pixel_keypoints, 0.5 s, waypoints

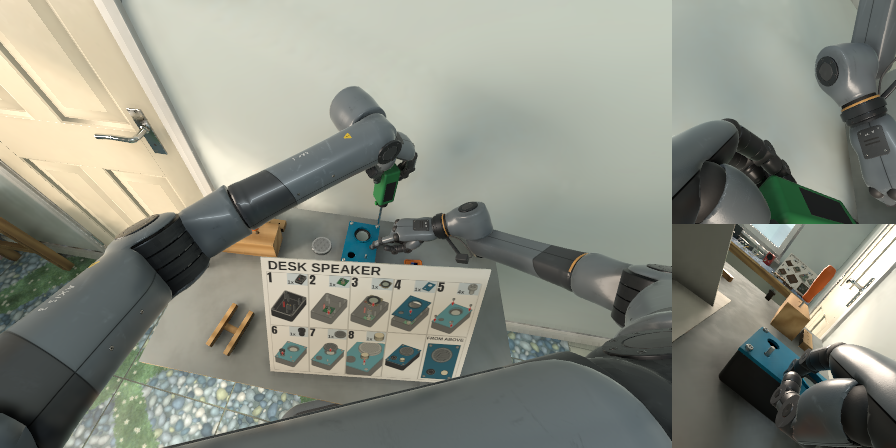R 162 71 806, -29 52 81, -94 -30 -14, 0, tips 35 78 94, 30 110 120, 6 40 64, -13 37 60. L 123 -112 662, -7 42 91, -94 28 -20, 35, tips 16 -18 124, 26 -70 124, 6 -69 124, -14 -43 57. Base. Head -11 54. Camera 734, 0 -58 -81

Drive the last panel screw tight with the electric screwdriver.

R576508510561541509553539510t500500500i499486504m500500500r500500500 L567378523544433520560427516t505458486i499520494m500519492r500500500 B500500500 E500500
